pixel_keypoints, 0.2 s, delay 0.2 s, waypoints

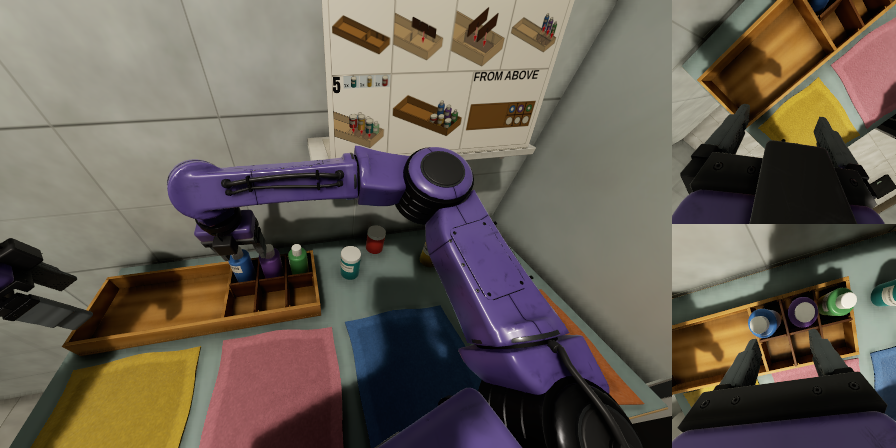R -202 61 514, -2 54 84, 99 -7 7, 68. L -435 122 379, 17 58 79, 77 43 -48, 94. Base. Head -25 42. Camera 1357, 0 -74 -67

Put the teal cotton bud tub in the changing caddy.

R410506474407544495450544480 L136561501243643502226582501 B500500500
